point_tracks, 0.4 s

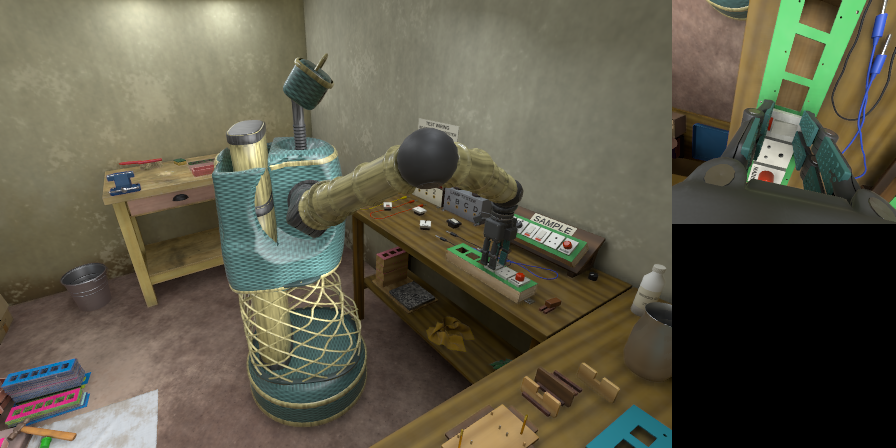R 508 114 1151, 3 90 44, 87 -24 42, 36. Base. Camera 1444, -4 -90 -44
0: (499.1, 225.2, 1.098)
1: (486.7, 261.0, 1.139)
2: (498.8, 256.1, 1.163)
base: (0.000, 0.000, 0.000)

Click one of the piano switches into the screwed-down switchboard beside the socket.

0: (498.3, 230.2, 1.106)
1: (486.0, 265.6, 1.147)
2: (498.0, 260.6, 1.171)
